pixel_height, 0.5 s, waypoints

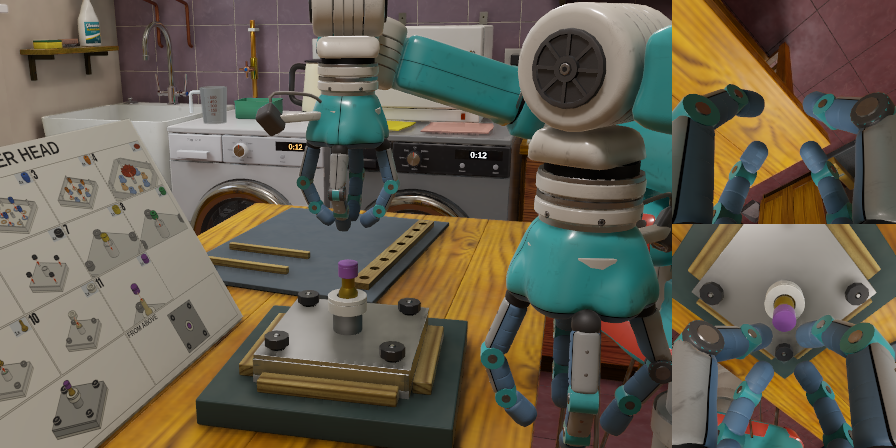R 10 193 718, -1 100 0, 23 0 97, 26, tips 0 -20 122, 20 0 122, 0 20 122, -20 0 122. L 145 238 403, -1 100 0, 98 1 -20, 38, tips 0 26 123, 26 0 123, 0 -26 123, -26 0 123. Base. Camera 383, 0 27 96, 100 1 0

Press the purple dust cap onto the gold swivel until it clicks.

R348165243500500500507t500496502i503500501m500503501r497500501 L568411144500500500501t500500500i500500500m500500500r500500499 B500500500
